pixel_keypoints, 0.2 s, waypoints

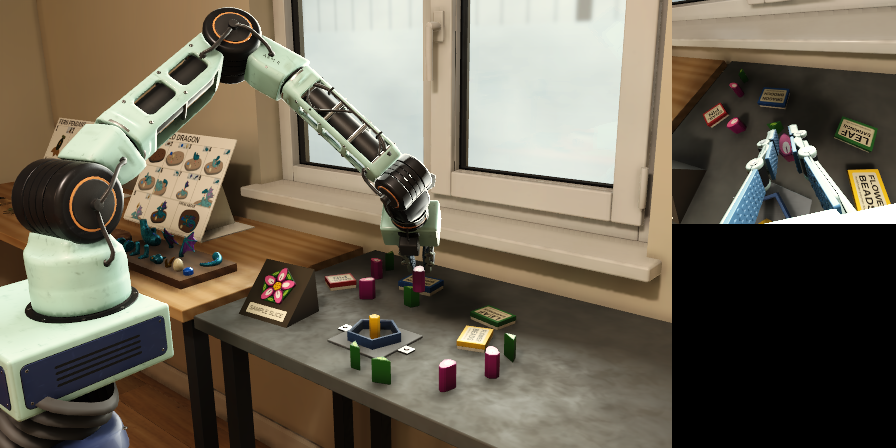R 157 73 1309, 19 49 85, 97 3 -23, 18. Base. Camera 1343, -4 -96 -27

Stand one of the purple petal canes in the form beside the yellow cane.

R566510497575555494585557495 B500500500
